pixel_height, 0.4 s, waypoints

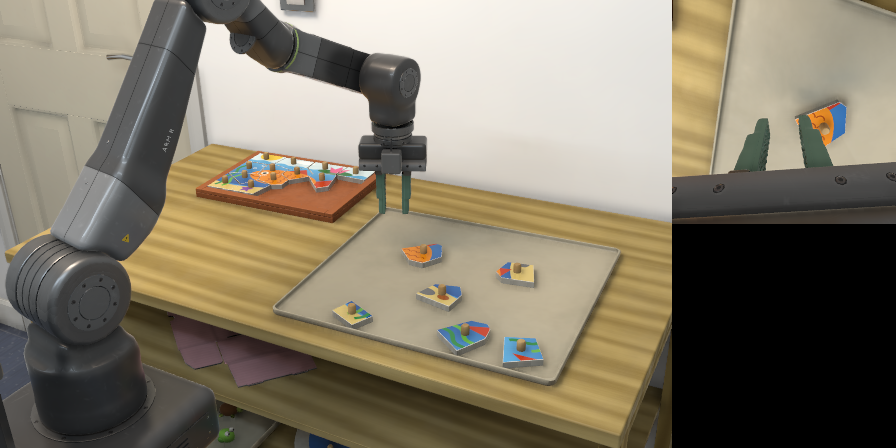R 69 598 1296, -1 100 0, 99 1 -14, 28. Base. Camera 683, -2 44 90, 100 5 0

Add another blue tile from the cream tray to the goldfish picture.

R421228057500475500500 B500500500
